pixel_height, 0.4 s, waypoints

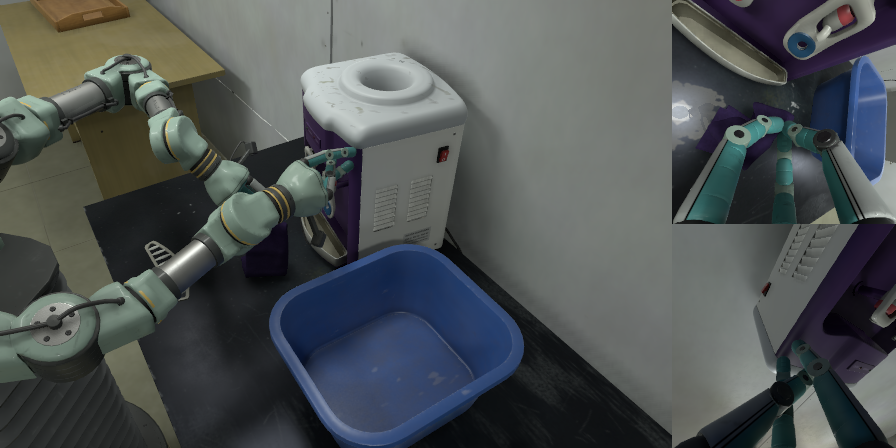R 24 526 764, 71 2 70, -70 0 71, 30, tips 0 34 130, 13 12 156, -15 8 155. L -131 683 804, 70 71 -11, 70 -71 -11, 0, tips 0 5 147, 11 -3 147, -5 -3 145. Camera 833, 0 66 76, 100 0 0

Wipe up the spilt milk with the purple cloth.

R349165304499501501497t500500500i500500500m504499499 L270217150500500500537t500472480i464517471m529516473
